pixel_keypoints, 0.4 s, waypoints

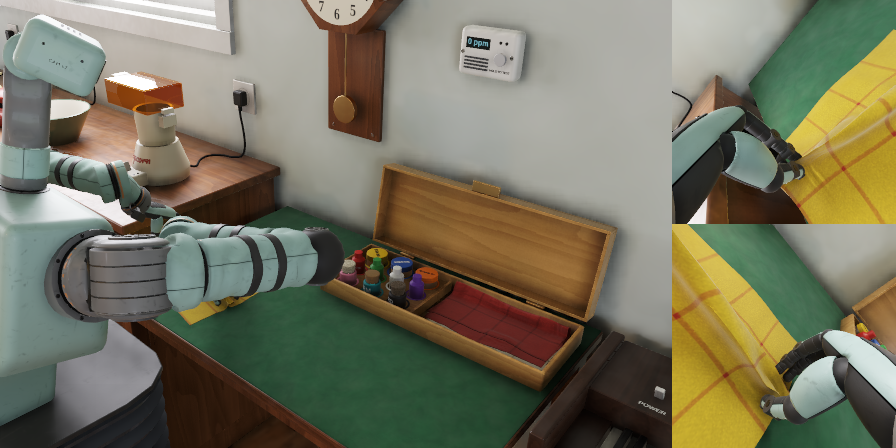R -228 150 1301, 0 89 45, 66 -33 67, 27, tips 13 21 104, 18 60 105, 3 61 105. L -371 44 1397, 0 89 45, -66 34 -67, 0, tips 14 -29 104, 18 -40 105, 3 -38 105. Base. Camera 733, 0 -89 -45

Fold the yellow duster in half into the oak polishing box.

R385532500378616499399600502t499495501i500502501m500501501 L326454500t504467483i495523487m502511493 B500500500
